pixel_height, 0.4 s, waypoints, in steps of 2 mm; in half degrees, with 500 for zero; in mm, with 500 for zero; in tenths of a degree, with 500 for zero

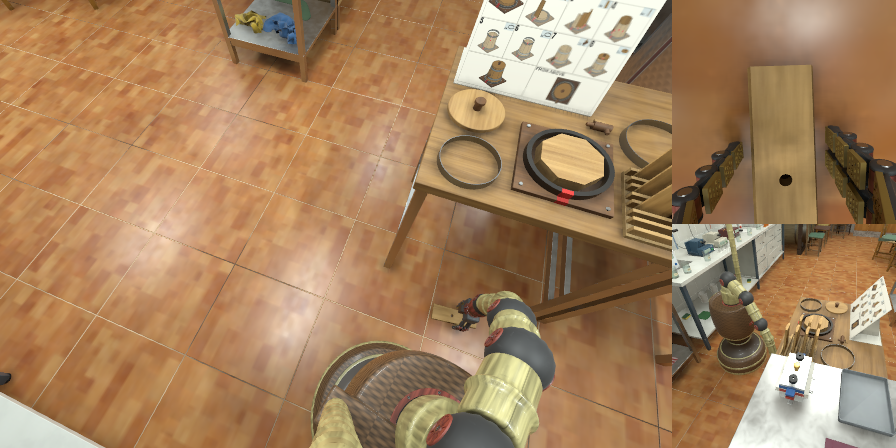R 561 1467 240, 0 100 0, -25 0 -97, 86. Base. Camera 1485, 0 90 44, 100 0 0

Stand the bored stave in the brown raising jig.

R458316009500500499460 B500500500
